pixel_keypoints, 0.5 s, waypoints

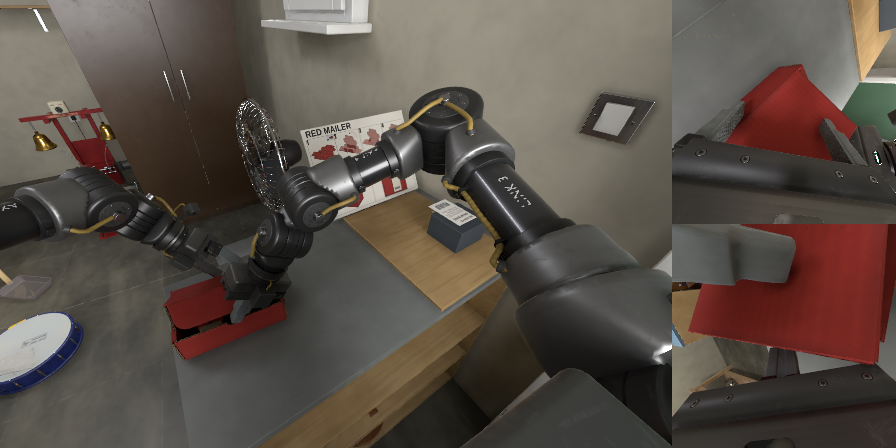R -193 179 533, -52 77 38, 73 16 67, 0. L -240 103 610, 61 57 54, 76 -23 -61, 105. Base. Camera 1417, 0 -79 -62

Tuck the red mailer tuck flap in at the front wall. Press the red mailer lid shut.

R428573501395630513405628514 L347527503409565506381575499 B500500500
